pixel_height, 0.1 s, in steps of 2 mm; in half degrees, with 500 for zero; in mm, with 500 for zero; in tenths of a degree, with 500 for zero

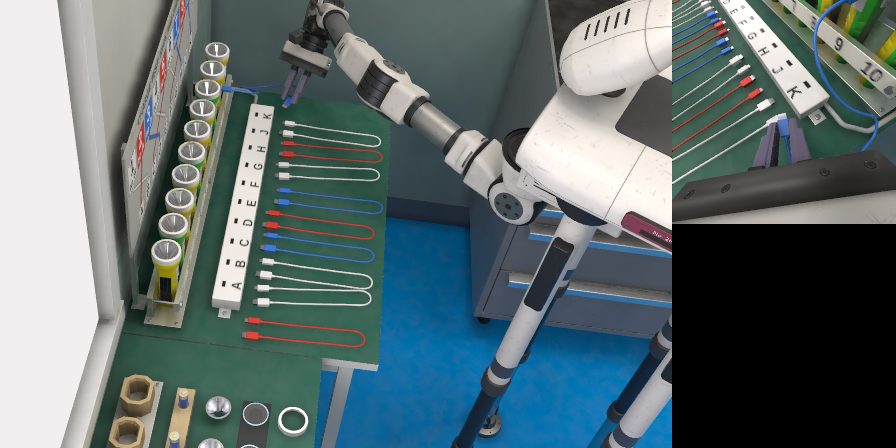R 63 1450 1659, -31 74 -60, -90 -4 42, 15. Base. Camera 2285, 9 75 66, 99 -12 0

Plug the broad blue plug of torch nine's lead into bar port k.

R290086435516486517485
